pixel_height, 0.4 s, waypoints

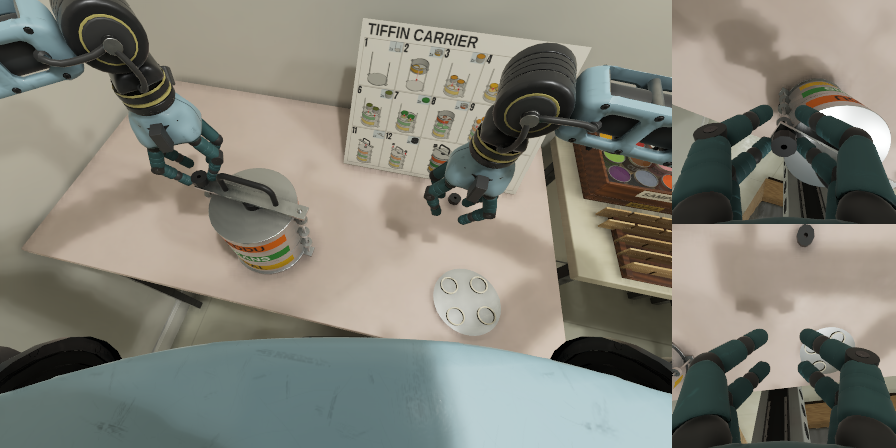R 199 414 247, 0 100 0, 93 0 -36, 29, tips 19 -22 131, 19 22 131, -19 22 131, -19 -22 131. L -230 378 298, 0 100 -1, 98 0 21, 20, tips 19 18 131, 19 -18 131, -19 -19 131, -19 19 131. Base. Head 0 63. Camera 574, 0 89 45, 100 0 0

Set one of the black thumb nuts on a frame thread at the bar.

R448202165499500500490t500504500i500494500m500495500r500504500 L198167195500500500515t500508500i500493500m500506496r500493496 B500500500 E500499
